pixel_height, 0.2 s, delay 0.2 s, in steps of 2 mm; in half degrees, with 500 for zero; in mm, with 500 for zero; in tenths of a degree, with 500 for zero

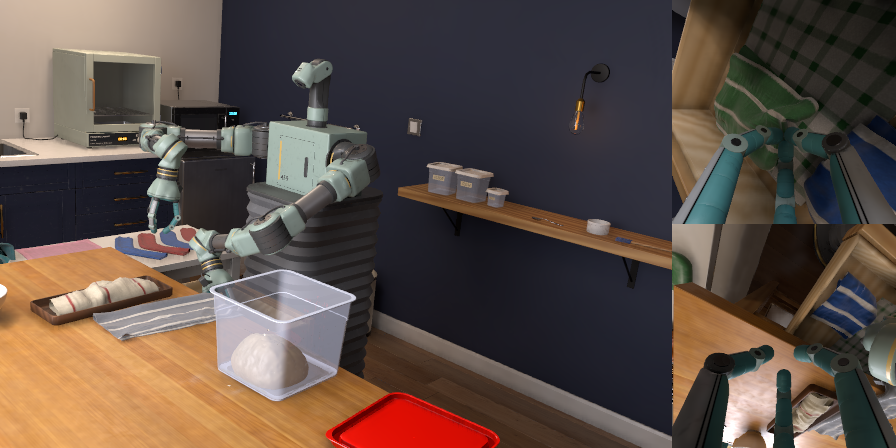R -483 571 1958, -11 99 -13, 71 -1 -70, 27, tips 0 -22 147, 19 11 146, -18 10 146. L -240 787 1814, 39 81 -43, -90 25 -36, 1, tips 0 9 145, 7 -6 144, -8 -2 143. Base. Camera 1579, 2 25 97, 100 -9 0

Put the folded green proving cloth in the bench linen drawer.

R157227504500500500499t500501500i500500500m500500500 L229319396501500501499t500492496i489508493m511504494 B500500500
